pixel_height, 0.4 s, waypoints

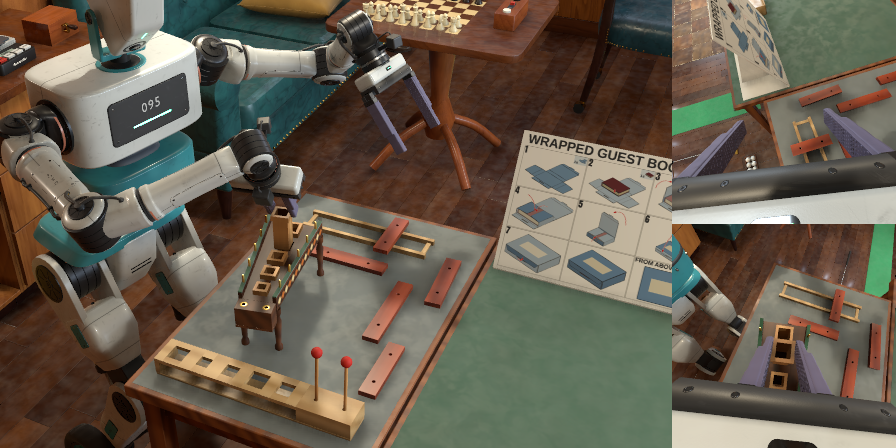R -117 988 1496, 13 82 56, 97 0 -24, 36. L 161 945 1712, 50 79 -35, -58 0 -82, 128. Base. Camera 1196, -1 57 82, 100 1 0

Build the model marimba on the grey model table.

R282227161500500498490 L415133251 B500500500
